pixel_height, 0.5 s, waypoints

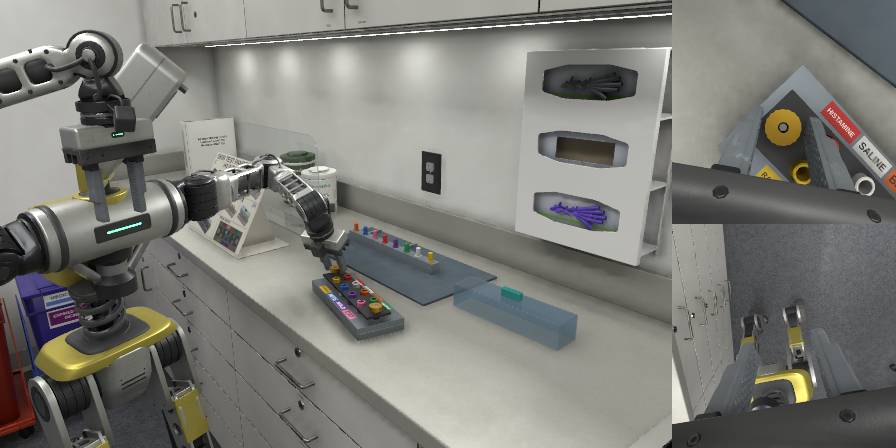R -314 204 740, 0 100 0, -63 0 -78, 47. L -22 539 1307, 24 90 36, 84 0 -55, 37. Base. Camera 610, -1 31 95, 100 4 0

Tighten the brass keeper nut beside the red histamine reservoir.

R120207406 L335266070492500505500 B500500500
